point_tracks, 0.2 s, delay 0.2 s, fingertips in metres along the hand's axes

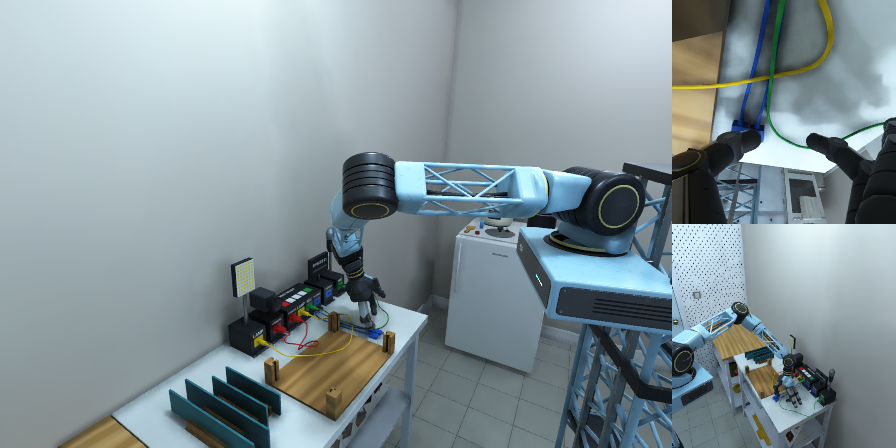R 130 333 1276, 35 89 28, 19 -37 91, 56, tips 0 -41 164, 30 124 157, 0 39 166, -30 125 157. Camera 710, 1 -96 -28
0: (360.9, 289.2, 1.242)
1: (371.0, 324.8, 1.241)
2: (373.2, 311.6, 1.311)
3 thumb: (0.000, -0.041, 0.164)
4 index: (0.030, 0.124, 0.157)
5 middle: (0.000, 0.039, 0.166)
6 ring: (-0.030, 0.125, 0.157)

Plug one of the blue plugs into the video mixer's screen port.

0: (361.2, 289.8, 1.241)
1: (371.2, 325.4, 1.241)
2: (373.4, 312.3, 1.310)
6 ring: (-0.030, 0.124, 0.157)
